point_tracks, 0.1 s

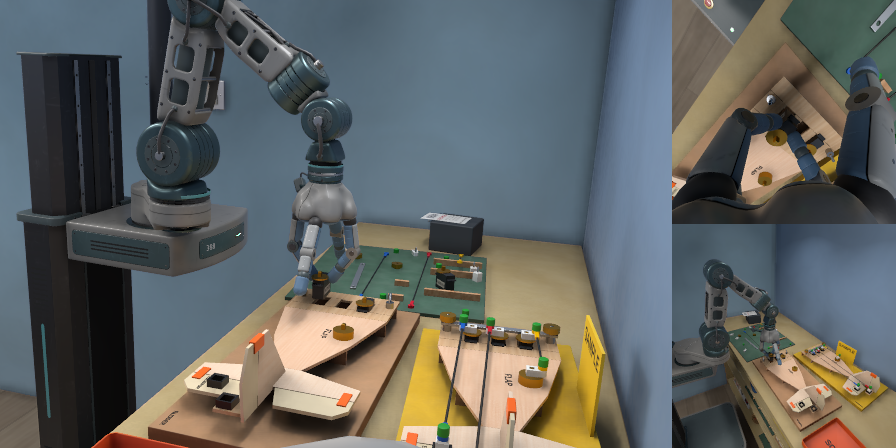R -24 82 1147, -3 97 24, 96 10 -28, 16, tips 0 -16 158, 110 0 149, 0 18 158, -112 0 148. Base. Camera 1254, 4 -97 -24
0: (323.5, 202.6, 1.118)
1: (311.5, 269.4, 1.152)
2: (331.3, 271.9, 1.142)
3: (0.000, -0.016, 0.158)
4: (0.110, 0.000, 0.149)
5: (0.000, 0.018, 0.158)
6: (-0.112, 0.000, 0.148)
base: (0.000, 0.000, 0.000)

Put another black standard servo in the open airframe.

0: (323.7, 206.1, 1.122)
1: (315.8, 273.3, 1.152)
2: (327.4, 274.7, 1.146)
3: (0.000, -0.012, 0.156)
5: (0.000, 0.011, 0.155)
6: (-0.113, 0.000, 0.148)
